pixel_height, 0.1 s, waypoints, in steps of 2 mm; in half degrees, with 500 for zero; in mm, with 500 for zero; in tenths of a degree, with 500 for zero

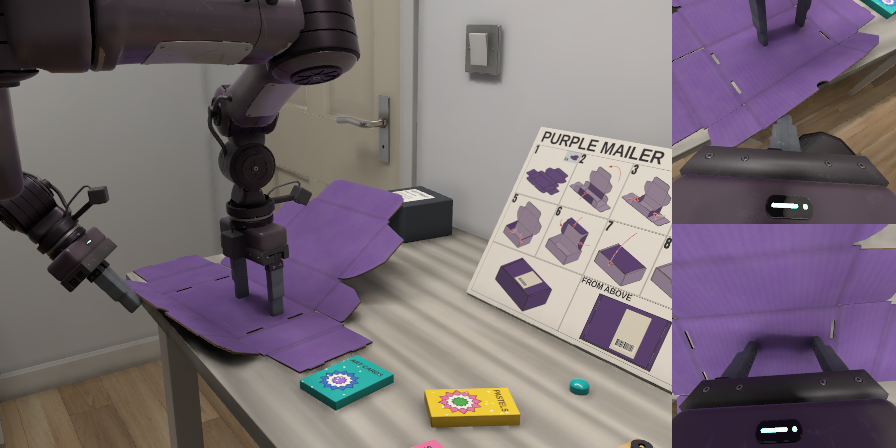R -126 414 972, 2 100 2, 65 0 -76, 80. L -314 413 962, 67 74 -2, -3 0 -100, 0. Base. Camera 1269, -1 30 96, 100 2 0

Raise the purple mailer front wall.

R257303423500500500500 L142285438500499500501 B500500500
